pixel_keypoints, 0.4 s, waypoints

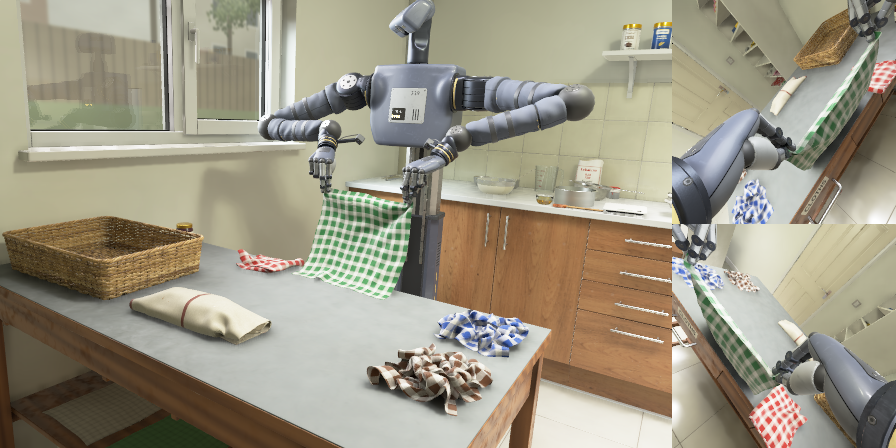R -31 -111 1562, -7 100 0, -14 -1 -99, 0, tips 15 43 124, 25 49 125, 7 49 127, -10 43 56, -22 42 51. L 202 -68 1404, -23 97 10, 86 15 49, 0, tips 14 -45 124, 24 -48 125, 6 -51 125, -10 -43 56, -22 -42 51. Base. Camera 463, 4 -98 -21

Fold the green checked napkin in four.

R491371495489429496488429495t506537478i492480489m496479486r499500500l500500500 L583379495576445495570443495t507463478i493518491m497519488r500500500l500500500 B500500500
